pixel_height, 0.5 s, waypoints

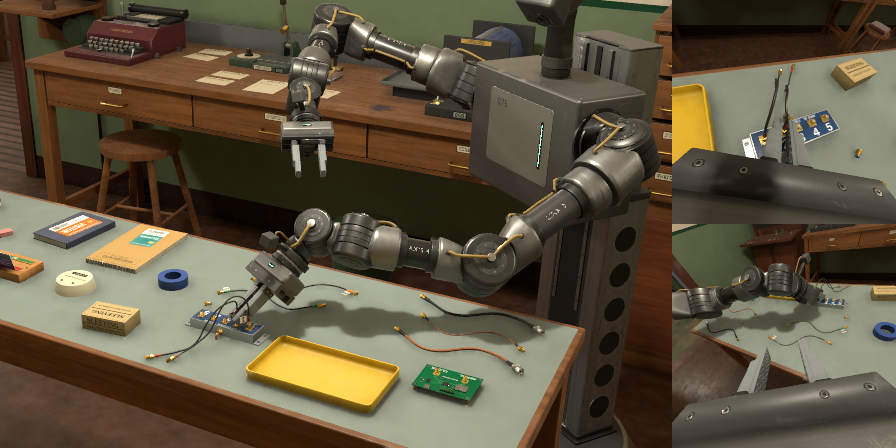R -41 656 1789, 10 47 -88, -99 0 -11, 40. L -162 811 1443, -67 61 -42, -54 0 84, 7. Camera 849, 1 40 92, 100 -2 0

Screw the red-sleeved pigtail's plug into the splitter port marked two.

R309169193 L237316038501494500515
